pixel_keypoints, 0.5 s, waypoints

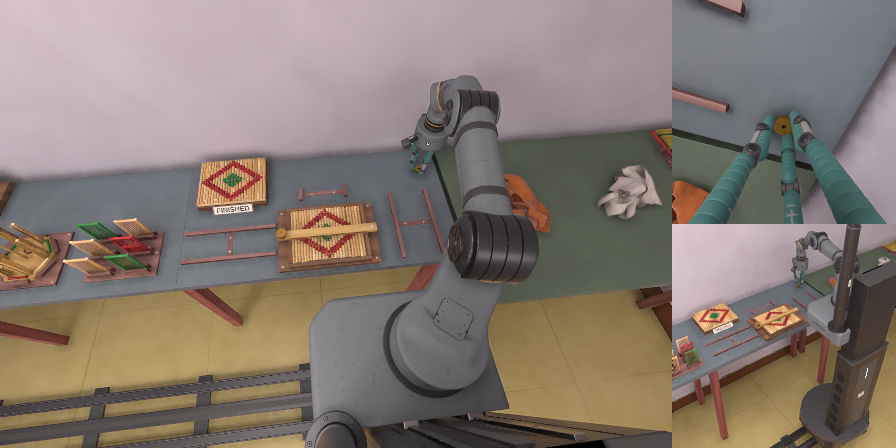R 290 -196 1077, 0 49 87, -92 -34 19, 29. Base. Head -6 61. Camera 862, 0 -49 -87

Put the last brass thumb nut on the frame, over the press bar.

R592372482588413485578407483 B500500500
